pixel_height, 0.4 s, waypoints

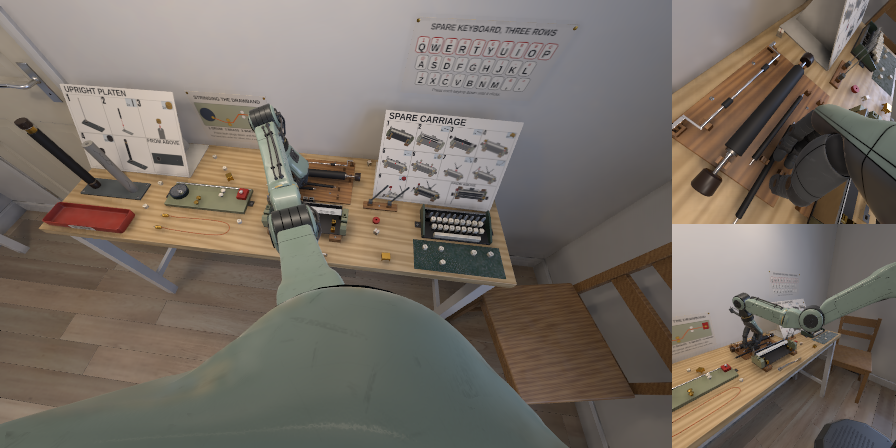R -172 698 638, -40 92 4, 91 40 -8, 19, tips 20 37 148, 31 75 150, 8 75 150, -14 48 80. Base. Camera 758, 0 84 54, 100 0 0

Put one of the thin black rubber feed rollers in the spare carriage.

R281178060504437483499t500500500i500500500m500499500r500500499
